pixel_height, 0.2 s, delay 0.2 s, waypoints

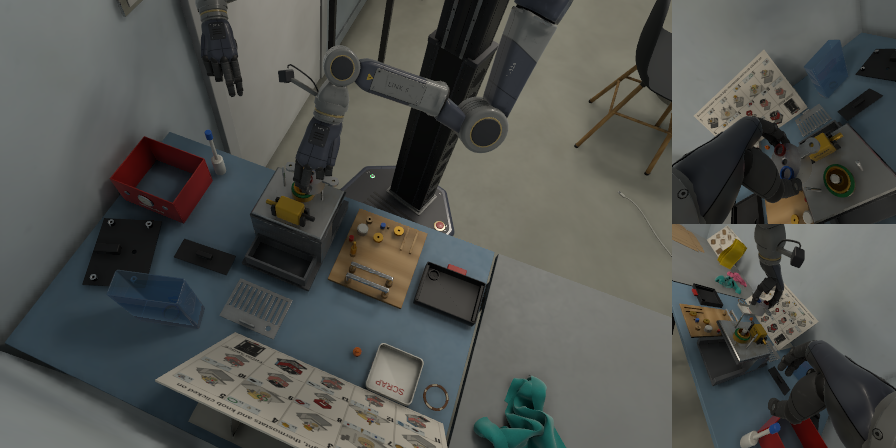R -210 756 781, 6 97 -25, 22 -26 -94, 43, tips 16 18 125, 24 76 126, 7 75 126, -10 40 66, -21 39 59. L -26 779 546, 0 100 0, 36 0 93, 50, tips 16 -12 125, 24 -76 126, 6 -77 125, -10 -43 56, -22 -42 51. Base. Camera 1068, 3 88 48, 100 -4 0

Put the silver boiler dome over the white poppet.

R234084312500500500499t500500499i499500500m500499499r500500500l501500499 L300169241500501500485t503467493i499517496m500516495r500501500l501502501 B500500499
